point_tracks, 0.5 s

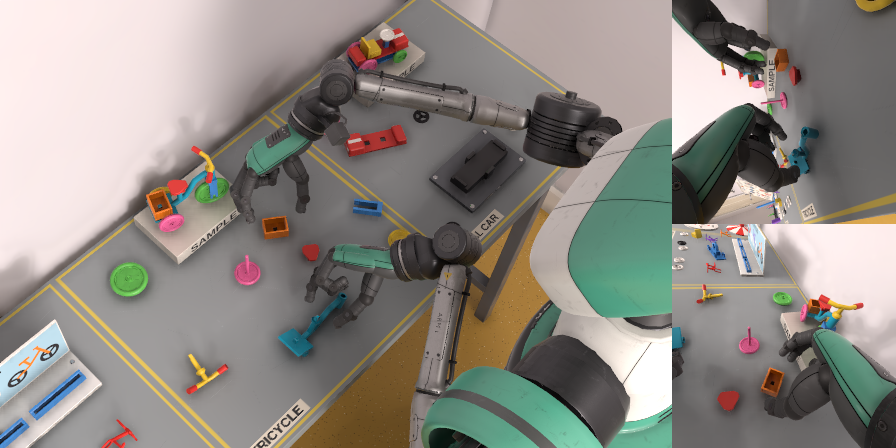R -93 -23 1438, 3 81 58, -98 13 -14, 62, tips 15 8 124, 24 85 126, 6 85 125, -10 40 66, -21 39 60. L -14 120 1364, -55 79 25, 73 61 -31, 25, tips 15 -19 124, 15 -75 125, 6 -43 74, -10 -40 66, -21 -39 60. Base. Camera 1277, 6 -51 -86
0: (268.5, 140.0, 1.368)
1: (300.5, 204.3, 1.443)
2: (247.0, 211.4, 1.432)
3: (0.015, 0.008, 0.124)
4: (0.024, 0.085, 0.126)
5: (0.006, 0.085, 0.125)
6: (-0.010, 0.040, 0.066)
7: (-0.021, 0.039, 0.060)
10: (371.8, 240.5, 1.334)
11: (336.5, 315.7, 1.357)
12: (313.9, 295.9, 1.371)
13: (0.015, -0.019, 0.124)
14: (0.015, -0.075, 0.125)
15: (0.006, -0.043, 0.074)
16: (-0.010, -0.040, 0.066)
17: (-0.021, -0.039, 0.060)
base: (0.000, 0.000, 0.000)

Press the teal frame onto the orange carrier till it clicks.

0: (269.3, 145.3, 1.377)
1: (297.7, 209.5, 1.452)
2: (251.2, 215.5, 1.442)
3: (0.015, 0.014, 0.124)
4: (0.024, 0.081, 0.126)
5: (0.006, 0.080, 0.125)
10: (369.8, 244.0, 1.339)
11: (332.6, 317.2, 1.364)
12: (314.0, 300.8, 1.375)
13: (0.015, -0.025, 0.124)
14: (0.015, -0.070, 0.125)
15: (0.007, -0.043, 0.074)
16: (-0.010, -0.041, 0.066)
